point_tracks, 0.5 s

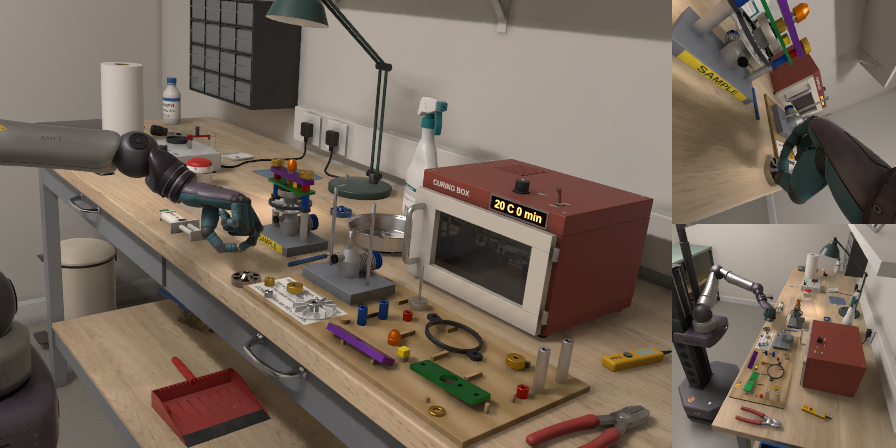R -154 48 1168, 32 94 -9, 95 -31 5, 0, tips 18 38 106, 20 52 108, 7 45 64, -10 43 57, -22 42 52. Base. Camera 456, 7 -95 -31
0: (219.1, 183.3, 1.179)
1: (235.4, 254.1, 1.168)
2: (247.0, 250.2, 1.169)
3: (0.018, 0.038, 0.106)
4: (0.020, 0.052, 0.108)
5: (0.007, 0.045, 0.064)
6: (-0.010, 0.043, 0.057)
7: (-0.022, 0.042, 0.052)
base: (0.000, 0.000, 0.000)

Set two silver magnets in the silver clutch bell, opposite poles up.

0: (215.5, 204.5, 1.162)
1: (249.6, 264.0, 1.119)
2: (259.3, 260.5, 1.132)
3: (0.018, 0.042, 0.104)
4: (0.020, 0.047, 0.105)
7: (-0.021, 0.041, 0.052)
